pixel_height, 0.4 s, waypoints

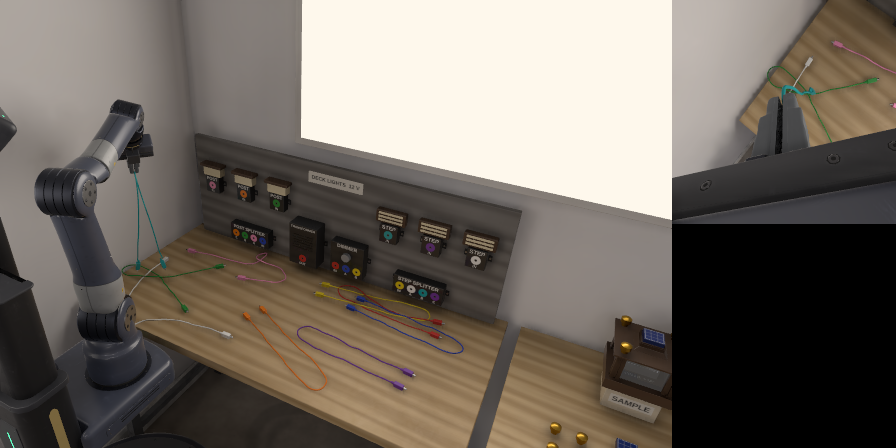R -569 608 1372, -21 86 46, 90 -1 43, 2. Base. Camera 1037, 2 49 87, 100 -4 0

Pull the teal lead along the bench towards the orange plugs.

R133161451500506500498
